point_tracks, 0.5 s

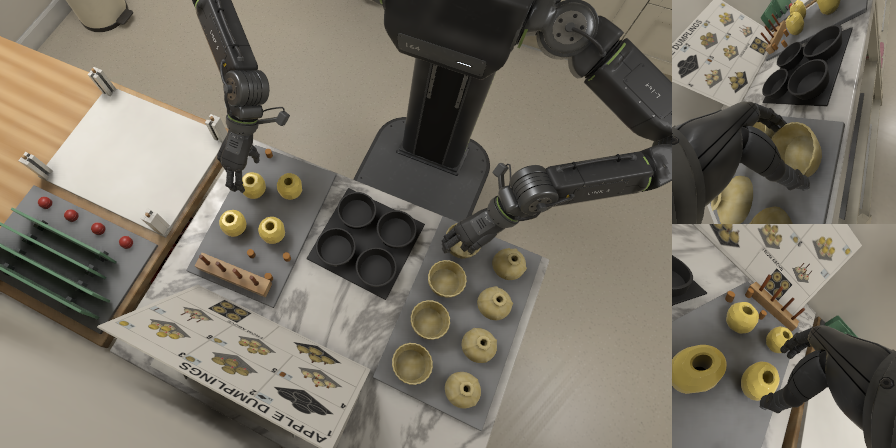R -196 -112 1049, 5 37 93, -44 84 -31, 64, tips 13 1 104, 20 78 106, 5 78 105, -8 34 56, -17 32 50. L 274 31 1017, 5 37 93, 91 -40 11, 71, tips 12 3 105, 20 -80 105, 5 -80 105, -8 -33 53, -18 -32 48. Base. Camera 1017, -5 -37 -93
0: (233.0, 144.2, 0.937)
1: (255.9, 157.4, 1.062)
2: (237.1, 188.1, 1.036)
3: (0.013, 0.001, 0.104)
4: (0.020, 0.078, 0.106)
5: (0.005, 0.078, 0.105)
6: (-0.008, 0.034, 0.056)
7: (-0.017, 0.032, 0.050)
10: (475.1, 216.1, 0.906)
11: (481.1, 229.1, 1.022)
12: (443.9, 246.1, 1.012)
13: (0.012, 0.003, 0.105)
14: (0.020, -0.080, 0.105)
15: (0.005, -0.080, 0.105)
16: (-0.008, -0.033, 0.053)
17: (-0.018, -0.032, 0.048)
base: (0.000, 0.000, 0.000)

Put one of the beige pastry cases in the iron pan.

0: (233.2, 144.3, 0.937)
1: (255.9, 157.5, 1.061)
2: (237.3, 188.2, 1.035)
4: (0.020, 0.077, 0.106)
5: (0.005, 0.077, 0.105)
7: (-0.018, 0.033, 0.049)
10: (456.9, 200.9, 0.874)
11: (461.5, 217.8, 0.990)
12: (430.3, 231.8, 0.982)
13: (0.013, -0.006, 0.106)
14: (0.020, -0.074, 0.106)
15: (0.005, -0.076, 0.105)
16: (-0.008, -0.033, 0.050)
17: (-0.017, -0.032, 0.046)
